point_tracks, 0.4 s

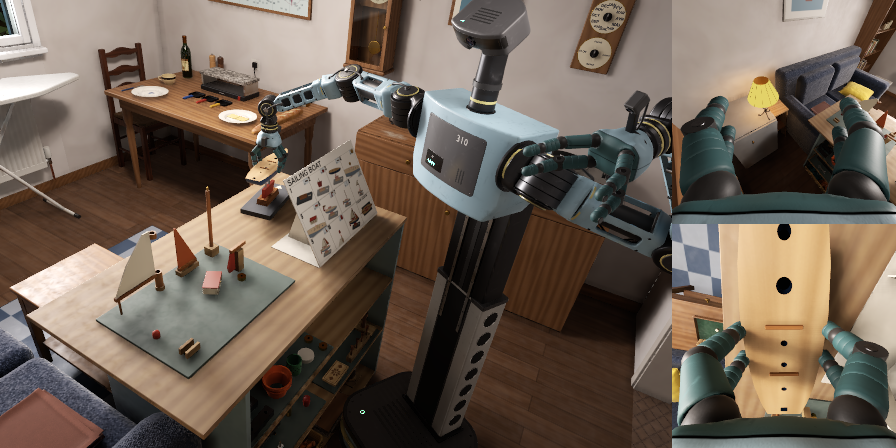R -246 -217 1720, -8 84 53, 95 23 -21, 72, tips 19 -44 131, 19 44 131, -19 46 131, -19 -46 131. L 324 -61 664, -89 42 -18, -40 -54 74, 112, tips 19 66 131, 19 -66 131, -19 -66 131, -19 66 131. Base. Camera 924, 8 -84 -54
0: (268.3, 133.1, 1.656)
1: (256.7, 161.4, 1.730)
2: (279.7, 166.4, 1.710)
3: (0.019, -0.044, 0.131)
4: (0.019, 0.044, 0.131)
5: (-0.019, 0.046, 0.131)
6: (-0.019, -0.046, 0.131)
10: (628.7, 147.3, 0.686)
11: (530.0, 159.5, 0.713)
12: (601.2, 203.6, 0.616)
13: (0.019, 0.066, 0.131)
14: (0.019, -0.066, 0.131)
15: (-0.019, -0.066, 0.131)
16: (-0.019, 0.066, 0.131)
base: (0.000, 0.000, 0.000)

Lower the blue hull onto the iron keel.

0: (268.9, 137.9, 1.666)
1: (258.9, 166.3, 1.738)
2: (278.1, 170.5, 1.722)
3: (0.019, -0.029, 0.130)
4: (0.020, 0.022, 0.129)
5: (-0.018, 0.022, 0.129)
6: (-0.018, -0.022, 0.130)
10: (630.6, 148.2, 0.685)
11: (531.8, 160.3, 0.712)
12: (603.3, 204.7, 0.614)
